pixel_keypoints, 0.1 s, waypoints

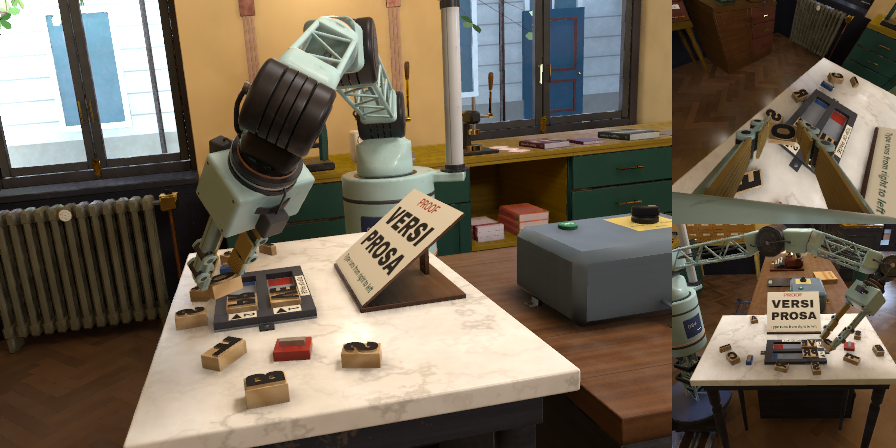R -179 68 858, -37 58 72, 74 -28 61, 50. Base. Camera 356, -8 -97 -23

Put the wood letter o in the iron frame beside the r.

R393494549373563568410544546 B500500500
